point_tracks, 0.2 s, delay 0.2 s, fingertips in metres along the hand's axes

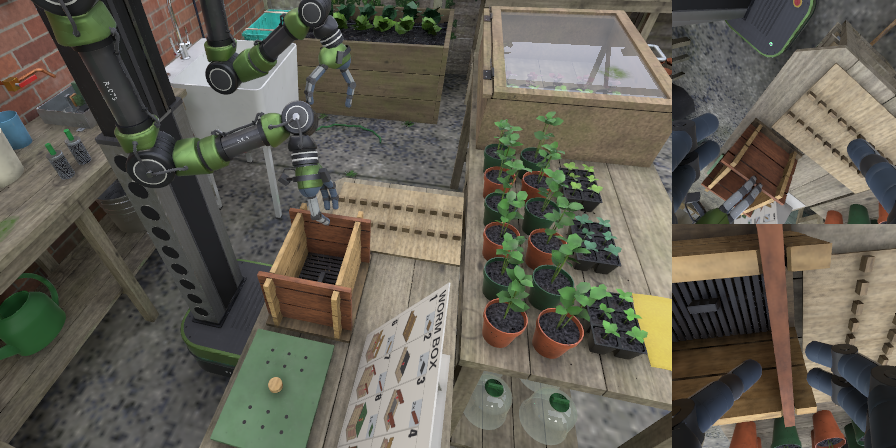R -20 -30 988, 34 66 67, 23 -74 63, 34, tips 0 -26 145, 12 25 147, -12 25 147. L -18 -354 1139, -14 90 41, 93 -2 36, 100, tips 0 59 146, 12 -58 147, -12 -58 147. Base. Camera 864, -4 -70 -71
0: (308.5, 174.9, 0.908)
1: (324.4, 219.1, 0.971)
2: (329.7, 203.2, 1.005)
3 thumb: (0.000, -0.026, 0.145)
4 index: (0.012, 0.025, 0.147)
5 middle: (-0.012, 0.025, 0.147)
10: (334.2, 54.1, 1.090)
11: (347.8, 101.0, 1.161)
12: (308.5, 97.3, 1.118)
13 thumb: (0.000, 0.059, 0.146)
14 index: (0.012, -0.058, 0.147)
15 middle: (-0.012, -0.058, 0.147)
base: (0.000, 0.000, 0.000)

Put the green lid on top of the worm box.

0: (299.8, 163.5, 0.818)
1: (315.9, 213.3, 0.883)
2: (320.5, 194.1, 0.921)
3 thumb: (0.000, -0.029, 0.145)
4 index: (0.012, 0.028, 0.147)
5 middle: (-0.012, 0.028, 0.146)
10: (334.3, 54.0, 1.090)
11: (347.9, 101.0, 1.161)
12: (308.6, 97.3, 1.118)
